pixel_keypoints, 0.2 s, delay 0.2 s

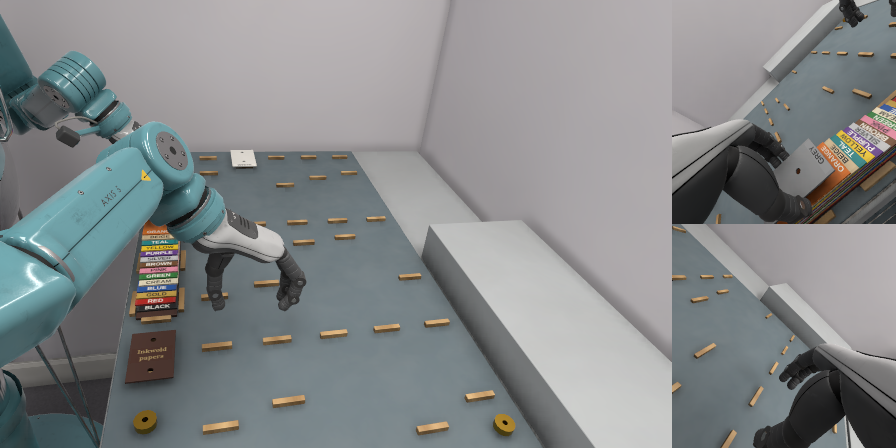R -108 95 606, -10 84 53, 97 -5 26, 65, tips 16 7 124, 22 87 126, 4 87 125. L -302 -43 819, -10 84 53, -96 6 -26, 52, tips 17 -13 125, 21 -80 126, 3 -81 126. Base. Camera 512, 10 -85 -52

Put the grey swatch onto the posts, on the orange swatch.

R416490500379613499450605501t500500500i500500500m500500500 L318368504308466506343464501t500493500i500505500m500503500
